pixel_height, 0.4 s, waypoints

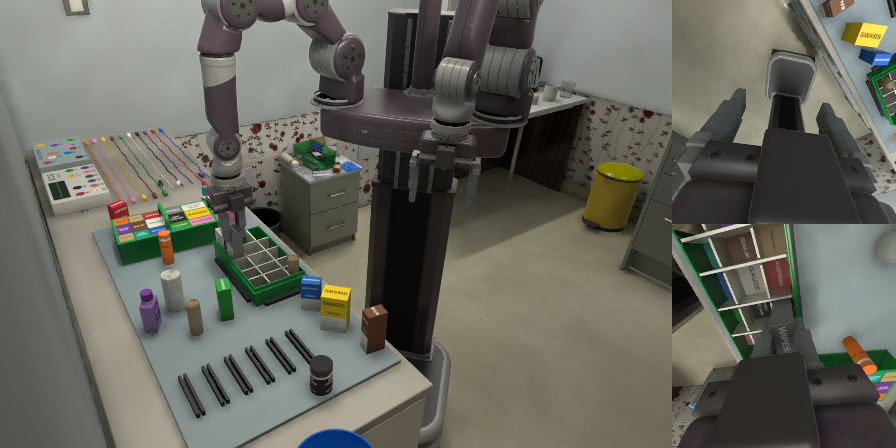R -230 598 975, 1 100 -1, -83 0 -55, 27. L 208 419 824, 0 100 0, -96 0 28, 94. Base. Camera 718, 1 50 86, 100 -2 0

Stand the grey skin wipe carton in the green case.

R233236108500500500499 L439197299500500500500 B500500500
